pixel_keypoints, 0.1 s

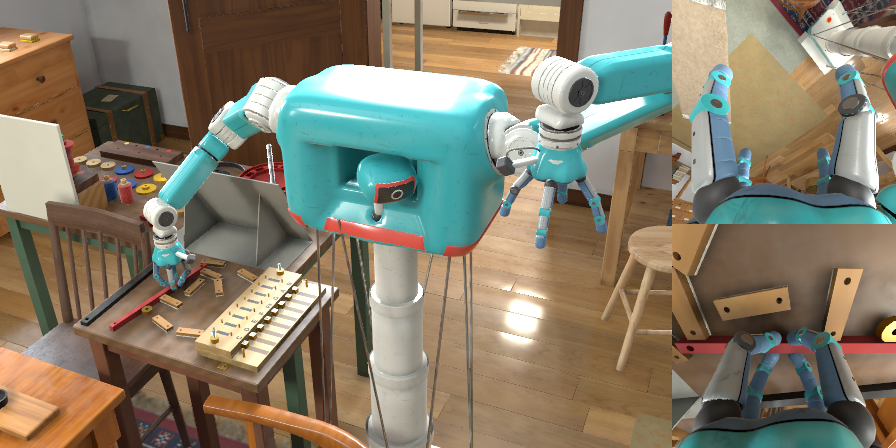R -432 159 2052, 6 86 50, -99 13 -9, 17, tips 0 -14 123, 14 0 123, 0 17 123, -17 0 123. L 332 -9 1179, 6 87 50, -89 -18 41, 126, tips 0 73 123, 73 0 123, 0 -73 123, -73 0 123. Base. Camera 1162, -6 -86 -50

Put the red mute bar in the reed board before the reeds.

R331530500343585500335587500t500515492i481500488m500477487r520500489 L720383500 B500500500
